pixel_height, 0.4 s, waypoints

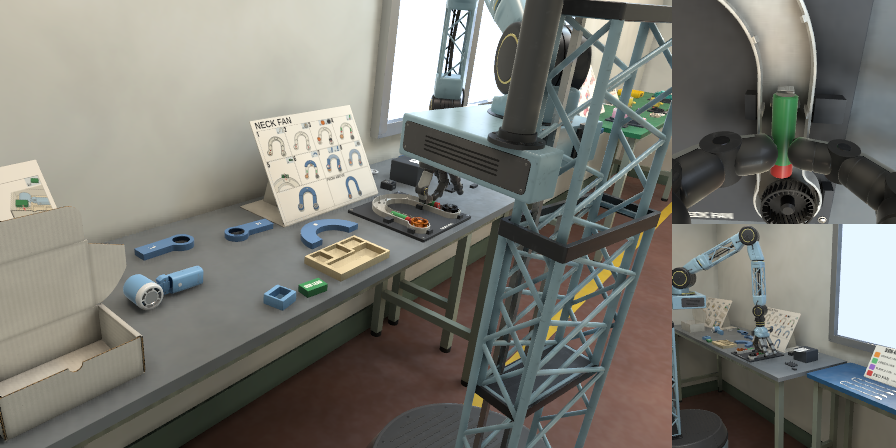R 331 587 1571, 0 100 0, 66 0 75, 6, tips 0 -17 158, 30 124 157, 0 13 160, -30 122 160. Base. Camera 626, 3 40 92, 100 -7 0

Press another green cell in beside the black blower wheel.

R430202029500500500494t500502499i500493505m500496498r500498501 B500500500
